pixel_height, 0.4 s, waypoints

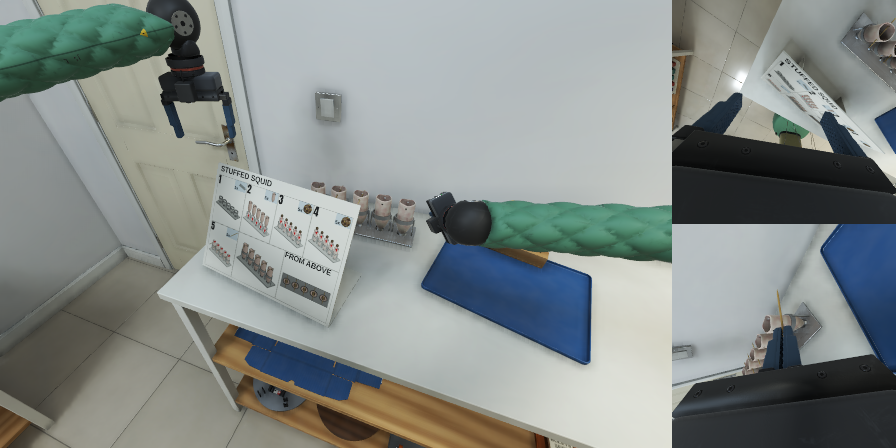R 257 465 605, 2 55 83, 47 73 -50, 2. L -298 263 656, 0 100 0, 100 0 0, 110. Base. Camera 638, 0 63 77, 100 0 0

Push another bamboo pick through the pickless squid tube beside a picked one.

R410216165509474469498 L205131374500500500500 B500500500
